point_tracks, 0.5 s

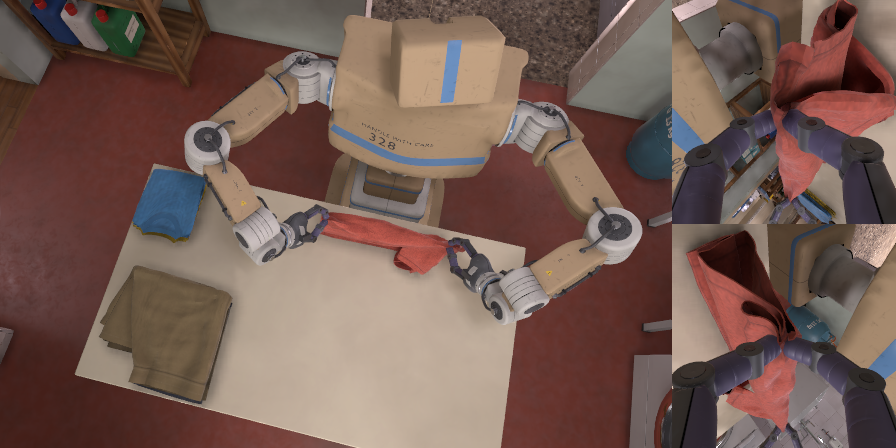R -29 -12 1178, 59 -25 77, 19 -88 -44, 0, tips 0 -10 143, 0 7 143. L 293 62 1152, -32 -47 82, -18 88 44, 1, tips 0 7 146, 0 -11 148. Base. Camera 1263, 0 -27 -96
0: (293.0, 230.5, 1.086)
1: (323.0, 221.6, 1.182)
2: (324.3, 214.8, 1.174)
3: (0.000, -0.010, 0.143)
4: (0.000, 0.007, 0.143)
10: (478.0, 274.1, 1.053)
11: (449.5, 250.9, 1.157)
12: (451.9, 243.8, 1.147)
13: (0.000, 0.007, 0.146)
14: (0.000, -0.011, 0.148)
base: (0.000, 0.000, 0.000)

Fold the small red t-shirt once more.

0: (293.9, 227.5, 1.090)
1: (324.5, 214.3, 1.181)
2: (325.7, 207.8, 1.170)
3: (0.000, 0.014, 0.130)
4: (0.000, -0.026, 0.121)
10: (478.9, 270.7, 1.056)
11: (451.7, 243.4, 1.154)
12: (454.1, 237.0, 1.143)
13: (0.000, -0.010, 0.138)
14: (0.000, 0.013, 0.136)
